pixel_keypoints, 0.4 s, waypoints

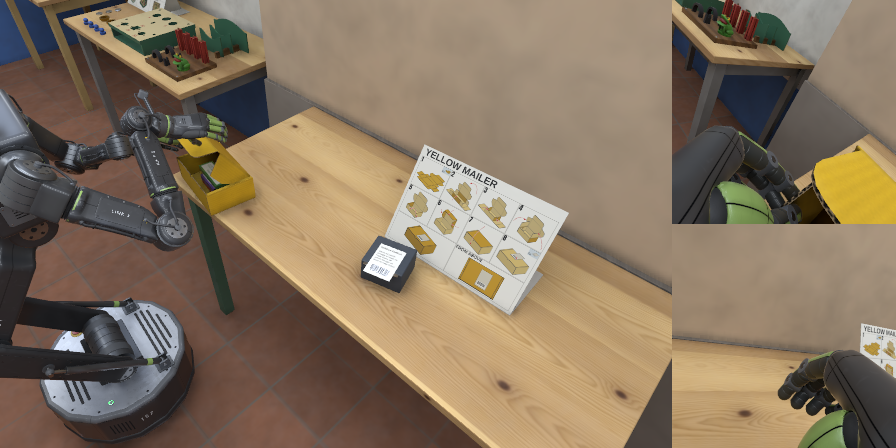R -367 -254 1351, 26 31 91, 91 -40 -12, 62, tips 15 8 124, 21 85 125, 4 85 125, -12 86 121, -27 88 109. L -510 -276 1549, 84 15 53, 32 65 -69, 0, tips 16 -42 124, 22 -57 125, 5 -56 123, -13 -54 121, -28 -55 109. Base. Camera 1808, 0 -72 -69

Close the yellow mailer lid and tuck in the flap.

R344315532356366519376346530t500500500i500500500m500500500l500500500 L310362501348379501347374501t501486494i499511496m500501500r500501500 B500500500
